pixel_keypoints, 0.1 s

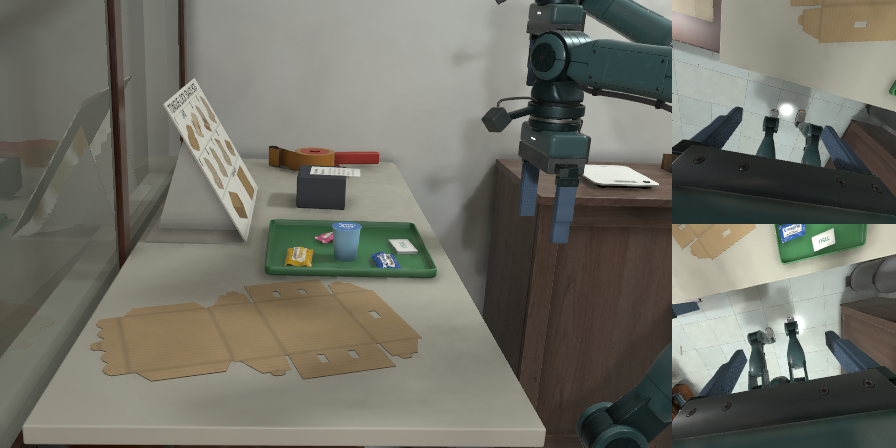R 334 -224 1198, -4 95 29, -8 -30 95, 110. L 270 -6 985, -4 96 29, -9 -29 95, 110. Base. Camera 471, 4 -95 -29

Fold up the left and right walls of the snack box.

R716173500721297500693283500 L714357500687472500721515501 B522492511
